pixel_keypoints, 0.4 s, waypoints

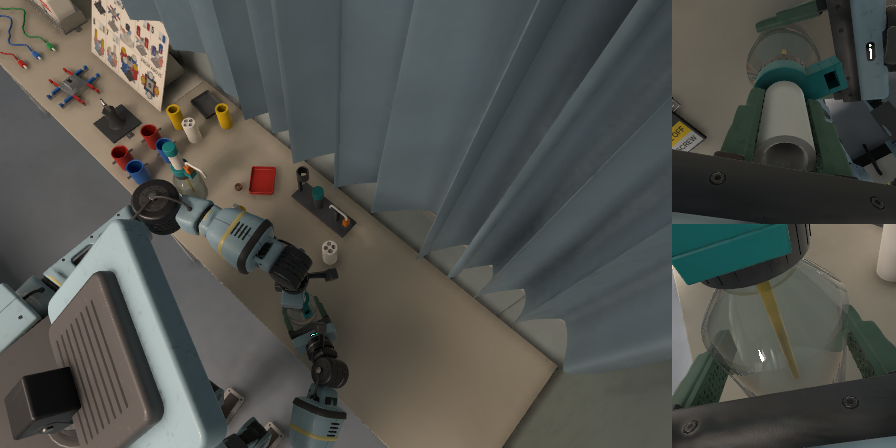R -96 230 1237, -39 -64 66, 91 -37 18, 82. L -94 180 1119, 0 43 90, -10 90 -43, 31. Base. Camera 1282, 1 -42 -91

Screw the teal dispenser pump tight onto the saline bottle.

R480676501449634502479613501 L459584502457628497467584506
